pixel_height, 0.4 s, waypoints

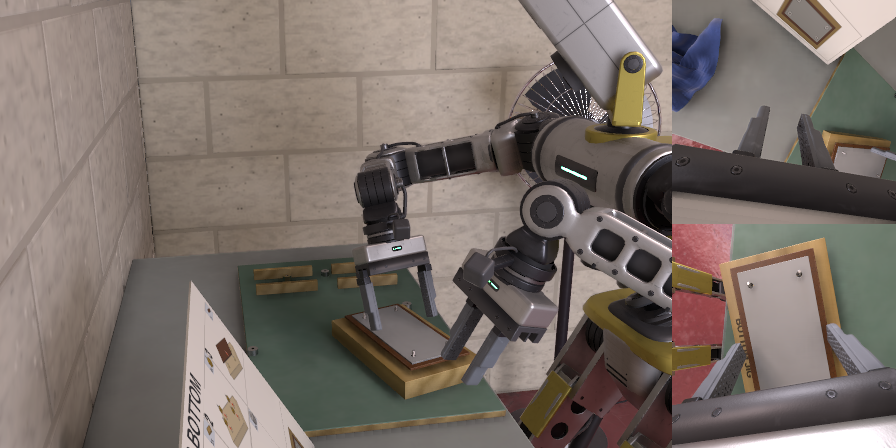R 100 506 1090, 19 91 -37, -88 0 -47, 94. L 140 420 775, -42 90 8, -44 -28 86, 33. Base. Camera 585, 0 31 95, 100 2 0

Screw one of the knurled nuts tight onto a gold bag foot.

R404299091503470509487 L462361165500500500499 B500500501
